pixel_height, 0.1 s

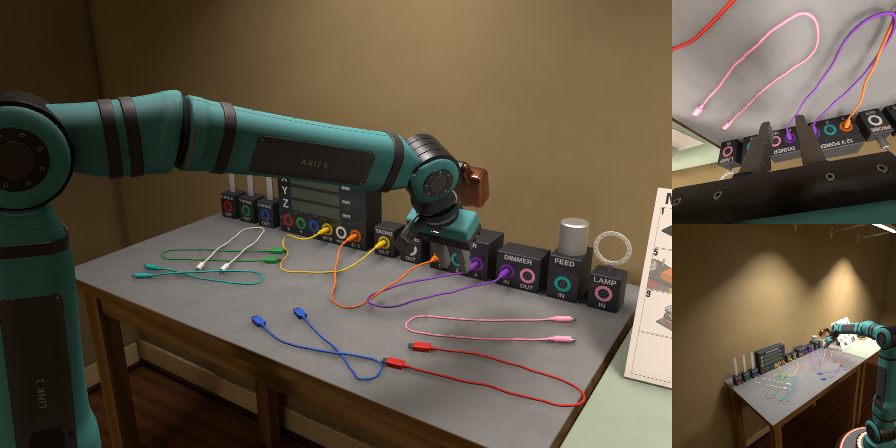R 194 437 1001, 30 87 39, -79 -1 62, 28. Camera 561, -1 34 94, 100 3 0

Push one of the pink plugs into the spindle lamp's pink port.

R489267110510542488500
